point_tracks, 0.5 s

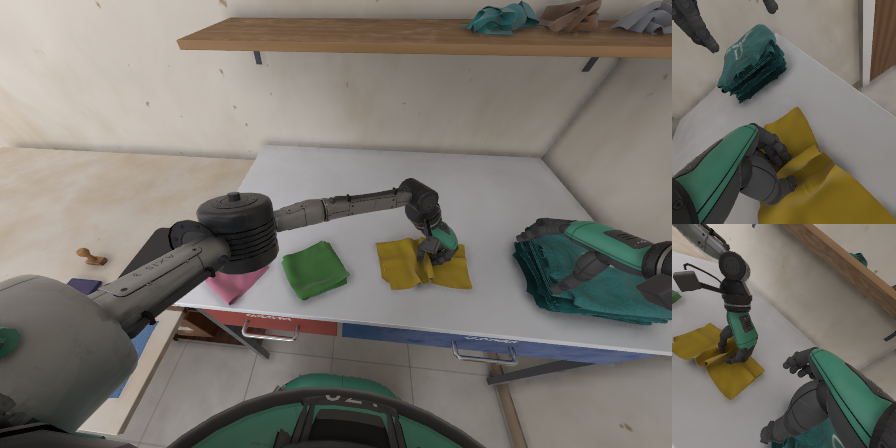R 385 69 420, -7 50 86, -15 -86 49, 88, tips 15 -5 125, 21 99 125, 4 98 125, -13 99 122, -28 99 105. L 242 93 589, -12 64 76, -99 -13 -5, 20, tips 15 -29 124, 21 -64 125, 4 -64 125, -13 -64 121, -28 -66 109. Base. Head 6 46. Camera 1352, -1 -65 -76
0: (613.5, 229.6, 0.317)
1: (558.9, 289.0, 0.394)
2: (524.1, 234.5, 0.446)
3: (0.015, -0.005, 0.125)
4: (0.021, 0.099, 0.125)
5: (0.004, 0.098, 0.125)
6: (-0.013, 0.099, 0.122)
7: (-0.028, 0.099, 0.105)
10: (450.0, 229.9, 0.498)
11: (419.5, 257.3, 0.588)
12: (434.3, 259.1, 0.590)
13: (0.015, -0.029, 0.124)
14: (0.021, -0.064, 0.125)
15: (0.004, -0.064, 0.125)
16: (-0.013, -0.064, 0.121)
17: (-0.028, -0.066, 0.109)
base: (0.000, 0.000, 0.000)
head: (0.101, 0.799)

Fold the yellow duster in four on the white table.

0: (613.8, 229.6, 0.316)
1: (559.0, 288.9, 0.394)
2: (524.3, 234.5, 0.446)
5: (0.004, 0.099, 0.125)
7: (-0.027, 0.099, 0.105)
10: (448.4, 230.2, 0.499)
11: (416.3, 257.2, 0.588)
12: (434.4, 259.5, 0.591)
13: (0.015, -0.025, 0.125)
14: (0.021, -0.069, 0.125)
15: (0.004, -0.069, 0.125)
16: (-0.013, -0.070, 0.121)
17: (-0.028, -0.072, 0.109)
